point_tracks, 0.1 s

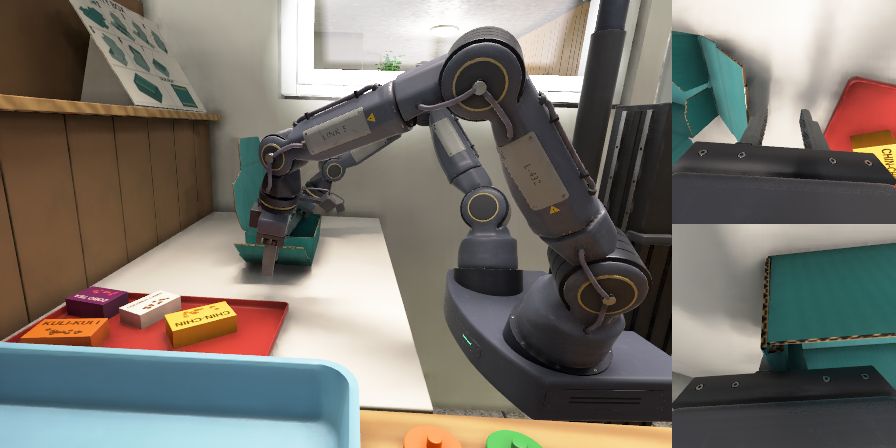R -139 17 1126, -57 79 23, -4 25 -97, 9. L -126 72 734, -20 85 48, -4 49 -87, 41. Base. Camera 323, 3 -97 -25
0: (310.5, 195.8, 1.099)
1: (288.7, 227.3, 1.140)
2: (287.2, 230.0, 1.112)
10: (276.9, 205.9, 0.676)
11: (266.3, 270.0, 0.707)
12: (272.2, 251.7, 0.761)
base: (0.000, 0.000, 0.000)

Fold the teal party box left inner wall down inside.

0: (311.3, 198.4, 1.101)
1: (288.5, 229.3, 1.140)
2: (287.2, 231.5, 1.116)
10: (278.5, 200.5, 0.690)
11: (267.9, 263.6, 0.721)
12: (273.6, 246.1, 0.775)
